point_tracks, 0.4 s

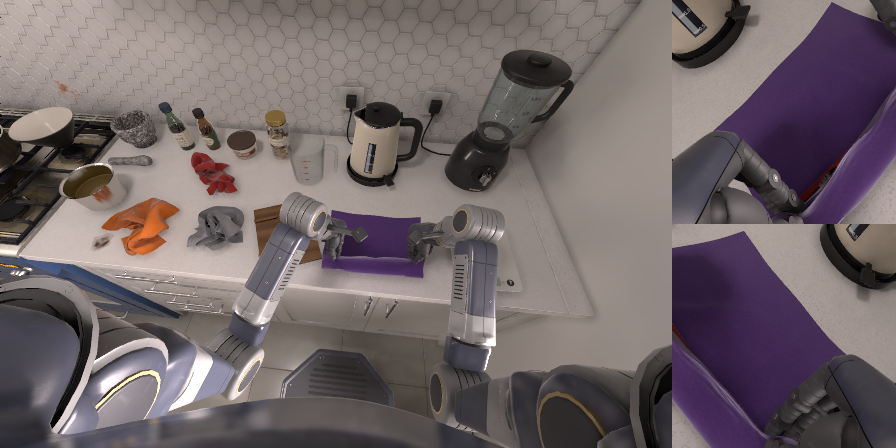R 209 88 680, -4 76 65, -24 -63 74, 0, tips 15 38 124, 22 49 125, 4 48 125, -12 47 122, -28 49 109. L -3 77 676, -1 77 64, -38 59 -71, 0, tips 15 -37 124, 23 -47 125, 8 -47 125, -10 -43 56, -22 -42 51. Base. Head 6 57. Camera 1095, 0 -54 -84
0: (425.1, 221.5, 0.603)
1: (415.0, 258.7, 0.673)
2: (411.5, 253.2, 0.688)
3: (0.015, 0.038, 0.124)
4: (0.022, 0.049, 0.125)
5: (0.004, 0.048, 0.125)
6: (-0.012, 0.047, 0.122)
7: (-0.028, 0.049, 0.109)
10: (334.0, 216.6, 0.599)
11: (332.3, 254.6, 0.669)
12: (335.2, 249.5, 0.683)
13: (0.015, -0.037, 0.124)
14: (0.023, -0.047, 0.125)
15: (0.008, -0.047, 0.125)
16: (-0.010, -0.043, 0.056)
17: (-0.022, -0.042, 0.051)
base: (0.000, 0.000, 0.000)
head: (0.098, 0.999)

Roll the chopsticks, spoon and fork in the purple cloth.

0: (421.0, 216.8, 0.630)
1: (413.8, 256.9, 0.685)
2: (410.3, 252.4, 0.702)
3: (0.015, 0.042, 0.123)
4: (0.021, 0.044, 0.123)
5: (0.004, 0.047, 0.125)
10: (335.9, 211.5, 0.622)
11: (332.5, 252.5, 0.677)
12: (335.2, 248.3, 0.693)
13: (0.017, -0.053, 0.119)
14: (0.022, -0.043, 0.122)
15: (0.006, -0.040, 0.121)
